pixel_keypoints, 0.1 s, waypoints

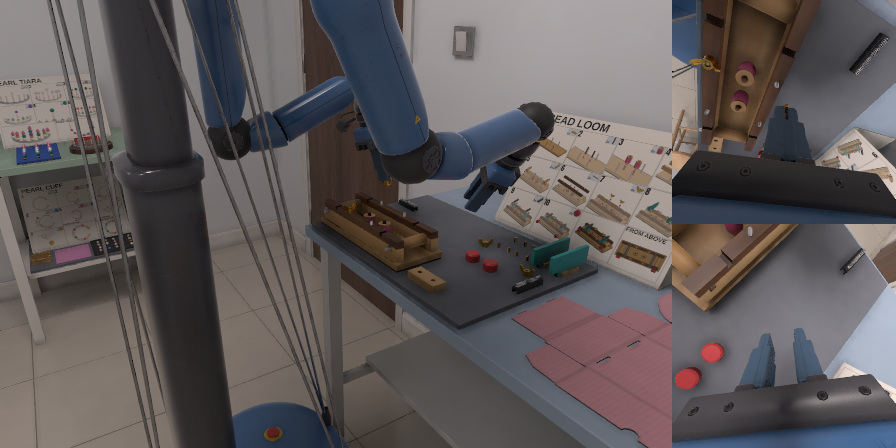R 302 -52 1134, -34 64 69, 12 -69 71, 26. L 116 -116 1205, 26 92 28, 72 -38 58, 2. Base. Camera 515, -2 -92 -39

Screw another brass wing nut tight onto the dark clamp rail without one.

R663409508644487495640469499 L542366499547439506543441508 B499500500
